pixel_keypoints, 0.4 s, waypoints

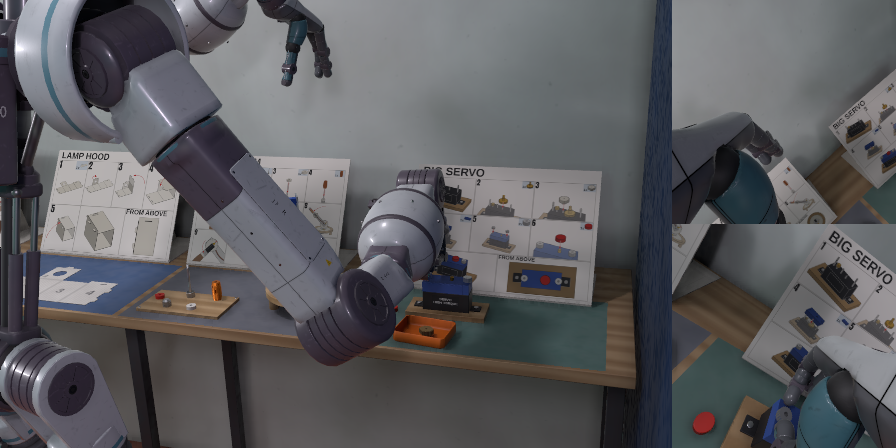R 203 112 1649, 6 96 28, 39 -28 88, 9, tips 24 37 133, 26 79 135, 9 54 91. L -63 -320 1623, 5 95 31, -52 29 -80, 119, tips 21 14 152, 30 -130 154, 6 -130 154. Base. Camera 704, -5 -95 -31

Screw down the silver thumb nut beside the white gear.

R591496501593576504589571501t500500500i500500500m500500501 L466188500 B500500500
